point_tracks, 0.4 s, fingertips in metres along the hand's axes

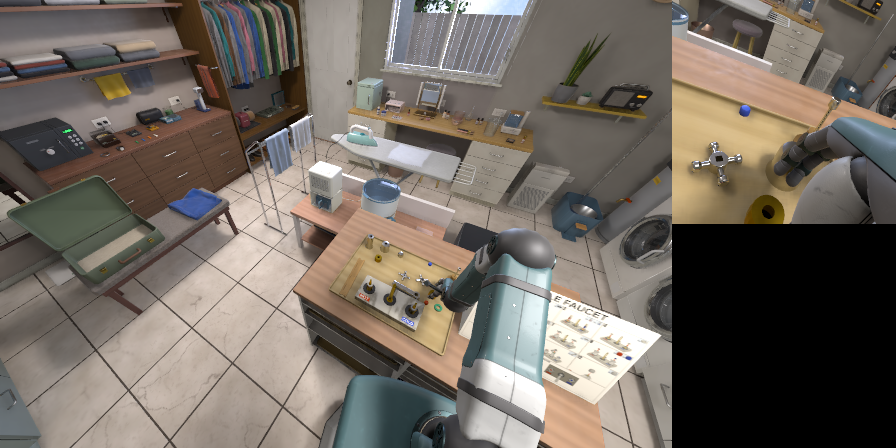R 424 287 957, -20 50 84, 76 -47 45, 58, tips 15 10 124, 24 83 125, 6 83 125. Base. Camera 941, 0 -70 -71
0: (452.2, 282.4, 0.856)
1: (429.1, 295.7, 0.939)
2: (439.3, 284.8, 0.974)
3 thumb: (0.015, 0.010, 0.124)
4 index: (0.024, 0.083, 0.125)
5 middle: (0.006, 0.083, 0.125)
base: (0.000, 0.000, 0.000)

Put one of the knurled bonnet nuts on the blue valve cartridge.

0: (451.2, 283.6, 0.865)
1: (429.2, 295.8, 0.951)
2: (437.8, 286.6, 0.981)
3 thumb: (0.015, 0.017, 0.124)
4 index: (0.024, 0.076, 0.125)
5 middle: (0.006, 0.076, 0.125)
